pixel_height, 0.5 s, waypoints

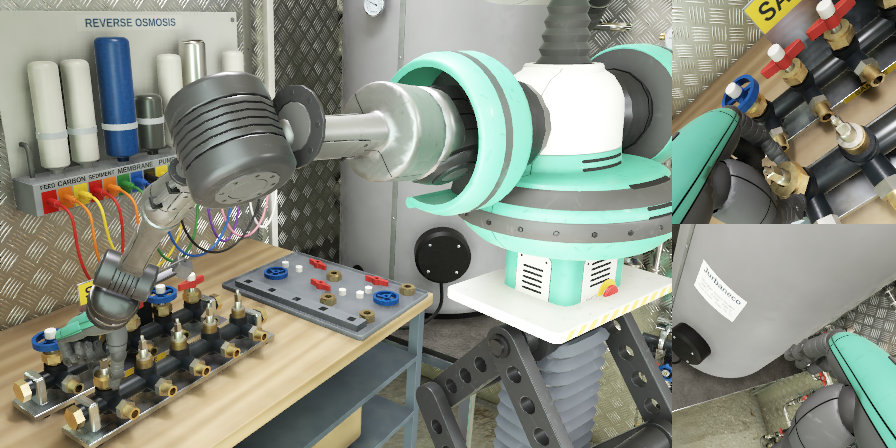R 448 110 1272, 0 100 -1, -13 1 99, 96, tips 15 -12 123, 21 106 124, 4 106 125, -13 107 122, -28 104 102. L -335 514 802, -1 100 -1, 79 0 -62, 15, tips 16 -26 124, 15 -67 125, 6 -45 62, -10 -42 56, -22 -42 51. Base. Camera 597, 0 32 95, 100 -1 0

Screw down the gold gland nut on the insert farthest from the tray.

R561071486 L104375082500501500505t500504500i500497500r499499499l500499499 B500500500
